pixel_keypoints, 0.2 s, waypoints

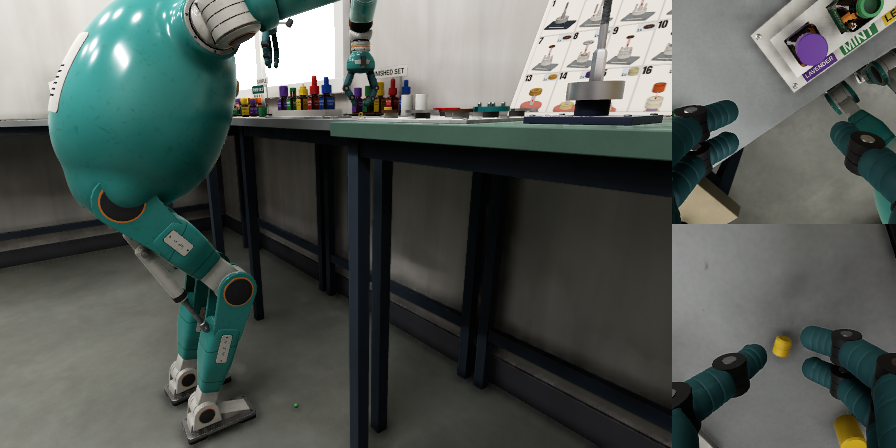R 80 -395 1288, 2 96 29, 99 -6 15, 22, tips 0 -20 145, 12 19 146, -12 19 146. L -217 -533 1315, 2 96 27, -7 28 -96, 60, tips 0 40 146, 12 -37 147, -12 -38 147. Base. Camera 883, -2 -96 -28

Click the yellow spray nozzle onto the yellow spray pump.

R524257500515316500531316500t500500500i500500500m500500500 L431198500431256496436260503t500500500i500500500m500500500 B500500500
